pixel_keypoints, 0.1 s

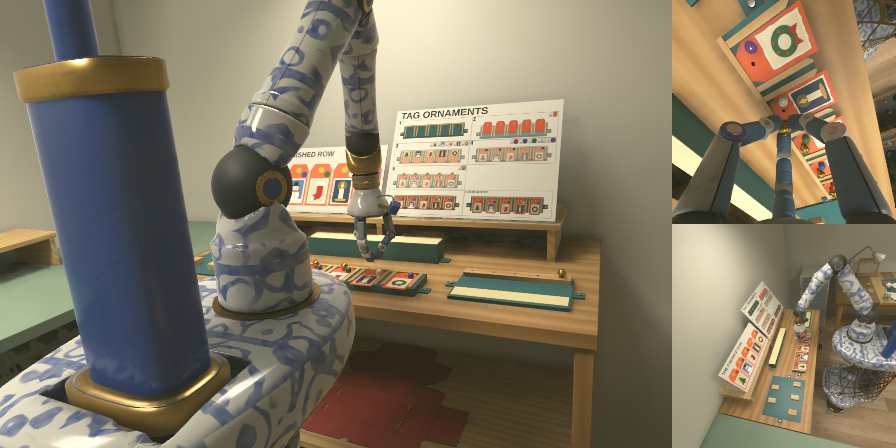R 80 66 1093, 10 97 23, -99 11 -3, 10, tips 0 -12 146, 11 7 146, -13 7 146. Base. Camera 1248, -9 -97 -24

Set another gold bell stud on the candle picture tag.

R531464499540542500531543500t500508496i489493494m512495493 B500500500
